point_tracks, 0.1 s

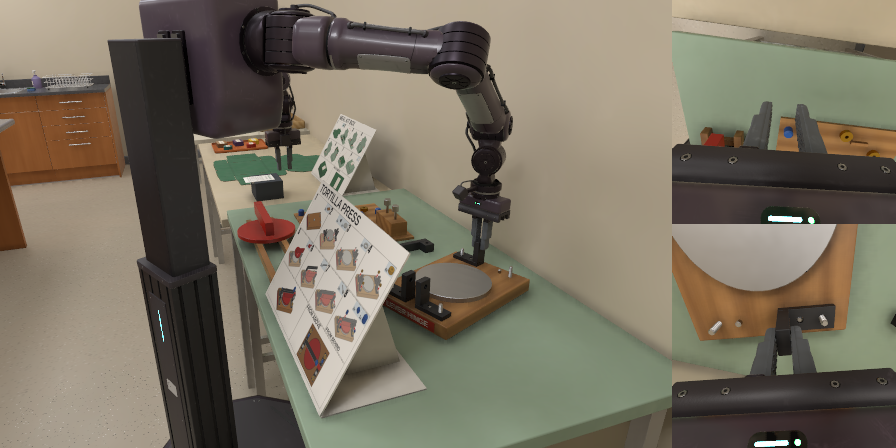R 348 46 1181, 2 93 37, -64 -27 72, 14. L -175 -197 1668, 2 93 37, 94 -14 31, 25. Base. Camera 1396, -2 -93 -37
0: (484.1, 194.6, 1.137)
1: (485.3, 244.1, 1.169)
2: (473.4, 239.9, 1.193)
10: (281.4, 129.7, 1.624)
11: (289.9, 164.3, 1.675)
12: (277.1, 165.7, 1.661)
base: (0.000, 0.000, 0.000)

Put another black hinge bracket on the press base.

0: (484.2, 194.7, 1.137)
1: (487.4, 244.9, 1.165)
2: (471.7, 239.3, 1.197)
10: (281.3, 129.7, 1.624)
11: (289.8, 164.3, 1.675)
12: (277.0, 165.7, 1.661)
